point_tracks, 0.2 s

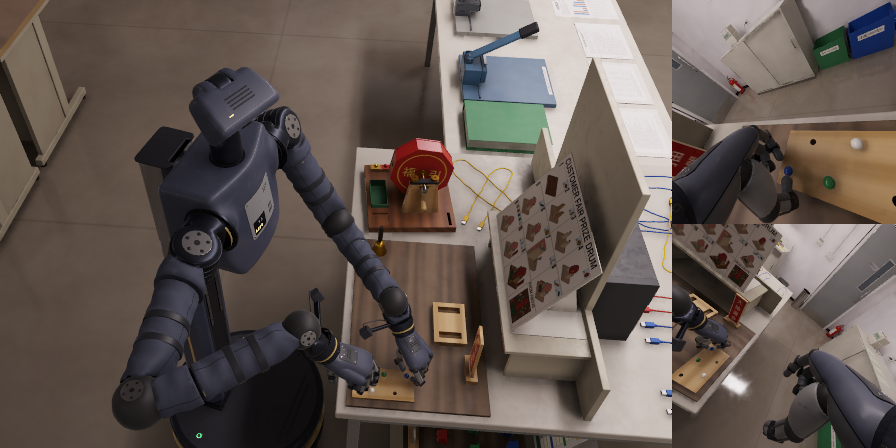R 36 327 1361, -2 69 73, 100 7 -3, 46, tips 15 5 125, 15 88 125, 6 44 74, -10 40 66, -21 39 59. L 189 398 1710, -2 69 73, -59 -59 55, 13, tips 18 -27 107, 17 -67 108, 6 -44 74, -10 -41 66, -21 -39 59. Base. Camera 1535, 2 -69 -73
0: (354.9, 347.8, 1.274)
1: (336.7, 378.0, 1.362)
2: (368.1, 380.4, 1.360)
3: (0.015, 0.005, 0.125)
4: (0.015, 0.088, 0.125)
5: (0.006, 0.044, 0.074)
6: (-0.010, 0.040, 0.066)
7: (-0.021, 0.039, 0.059)
10: (411.8, 349.5, 1.623)
11: (403.1, 370.0, 1.719)
12: (411.1, 379.0, 1.701)
13: (0.018, -0.027, 0.107)
14: (0.017, -0.067, 0.108)
15: (0.006, -0.044, 0.074)
16: (-0.010, -0.041, 0.066)
17: (-0.021, -0.039, 0.059)
base: (0.000, 0.000, 0.000)

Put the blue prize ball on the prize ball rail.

0: (354.9, 347.5, 1.274)
1: (336.5, 377.7, 1.362)
2: (368.1, 380.2, 1.360)
10: (411.4, 351.5, 1.630)
11: (402.9, 371.9, 1.726)
12: (410.9, 380.9, 1.708)
15: (0.006, -0.043, 0.074)
16: (-0.010, -0.041, 0.065)
